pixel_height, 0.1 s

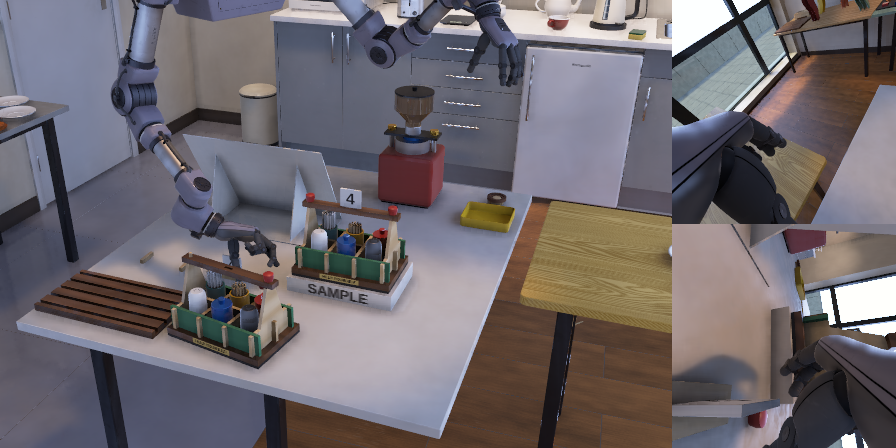R -202 920 1615, 40 75 -53, 87 -13 48, 78, tips 15 -5 125, 25 99 126, 5 78 122, -11 40 66, -27 38 59. L 372 488 1811, -17 98 -5, -60 -7 80, 96, tips 15 12 123, 26 -105 124, 5 -106 125, -16 -106 122, -40 -102 103. Base. Camera 966, 0 44 90, 100 1 0

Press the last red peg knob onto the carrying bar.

R256267046500500500518t500493498i501506498m500526502r500500500l500500499 B500500500
